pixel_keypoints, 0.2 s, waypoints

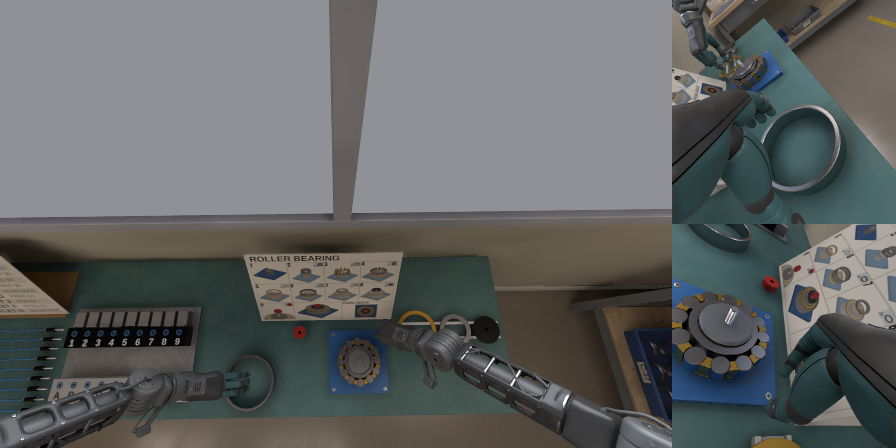R 152 340 895, 0 36 93, -92 -36 14, 18, tips 16 24 125, 15 69 126, 6 44 72, -10 40 66. L -321 446 827, 0 36 93, -100 1 -1, 96, tips 15 30 113, 21 -123 113, 4 -123 114, -13 -124 111. Base. Head 0 69. Camera 1030, 0 -36 -93

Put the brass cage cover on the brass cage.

R576663511570668509563660511t500499500i500500500m500500501r500500500 L366750500363740500404739500t500500500i500500500 B500500500
